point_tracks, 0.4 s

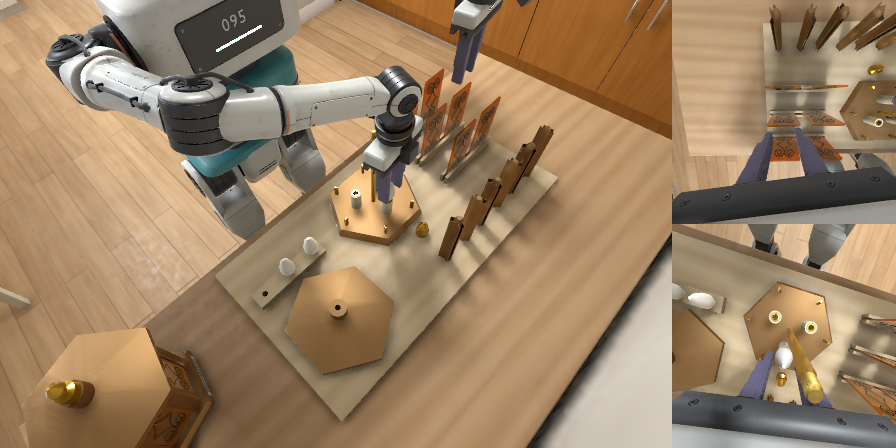R 117 -76 806, 8 51 85, 60 -71 37, 41. L 290 -349 848, 8 51 86, -62 70 -36, 40. Base. Camera 781, -8 -51 -85
0: (391.7, 150.5, 0.704)
1: (381.3, 197.6, 0.795)
2: (396.7, 178.8, 0.817)
10: (474.8, 18.8, 0.746)
11: (455.6, 77.8, 0.837)
12: (468.6, 63.2, 0.859)
base: (0.000, 0.000, 0.000)

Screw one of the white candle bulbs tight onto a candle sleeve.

0: (392.5, 150.2, 0.705)
1: (388.8, 199.1, 0.792)
2: (390.4, 176.6, 0.822)
10: (474.8, 18.9, 0.746)
11: (455.6, 77.8, 0.838)
12: (468.6, 63.3, 0.859)
